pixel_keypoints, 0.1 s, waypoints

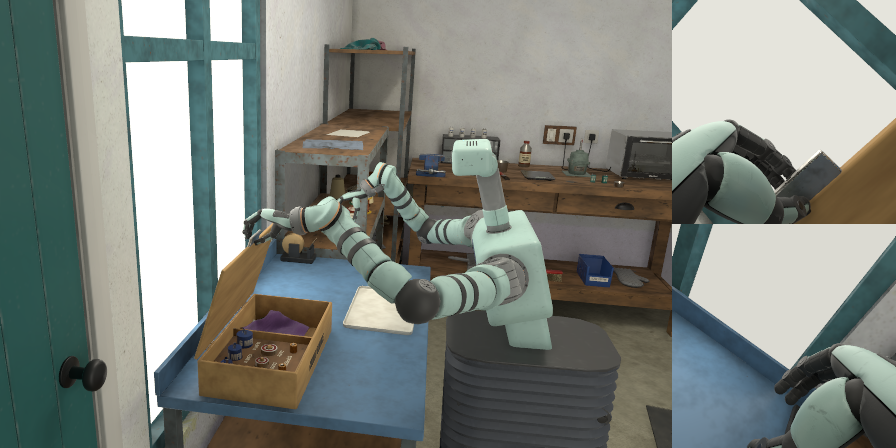R 30 -19 2006, -23 97 5, -97 -23 10, 43, tips 13 12 105, 18 67 105, 3 67 105. L -197 33 1400, -65 67 36, 74 67 8, 12, tips 13 -27 104, 18 -52 105, 3 -52 105. Base. Camera 758, 3 -96 -28

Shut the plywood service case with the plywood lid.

R516439500515493501500488500t500500500i500499500m500500500 L475493496444542498436531498t500500500m500501500 B500499500
